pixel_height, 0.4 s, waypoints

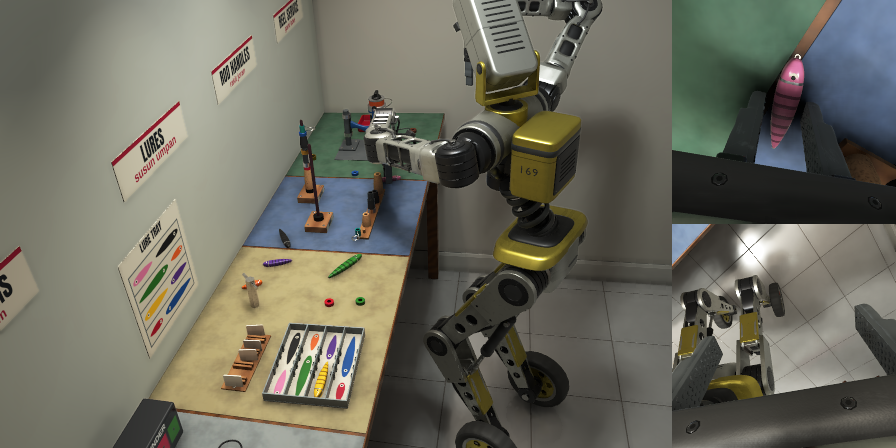R 363 704 1863, 0 100 0, 63 0 78, 110. L 72 1018 1847, 0 100 1, 9 1 -100, 31. Base. Camera 1033, -5 54 84, 100 10 0

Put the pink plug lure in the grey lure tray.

L387176015500500500480 B500500500
